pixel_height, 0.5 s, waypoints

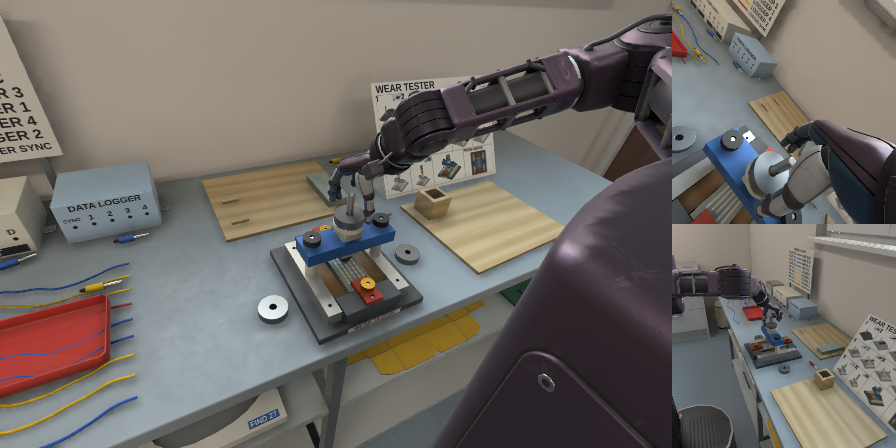R 50 333 485, 0 100 0, -65 0 76, 68, tips 13 -1 105, 20 80 105, 5 80 105, -8 34 55, -18 33 50. Base. Camera 514, 4 61 79, 100 -7 0

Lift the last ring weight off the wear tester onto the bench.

R350209171500500500494t500504500i500495500m500495500r500500500l500500499 B500500500
